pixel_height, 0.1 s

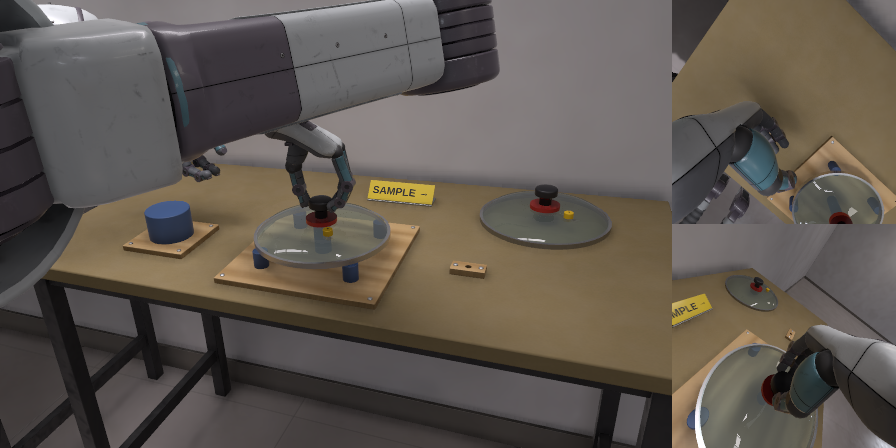R -51 407 986, 0 100 1, 96 0 -30, 35, tips 20 30 153, 34 85 154, 8 85 154. L -269 373 1140, 67 57 -47, 47 -82 -33, 43, tips 21 -27 153, 30 -89 155, 6 -90 154. Camera 525, -2 42 91, 100 5 0

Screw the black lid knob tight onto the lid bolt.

R319198117498495500501t500500500i500501500m500501500 L213158153500500500499t500499500m500499500
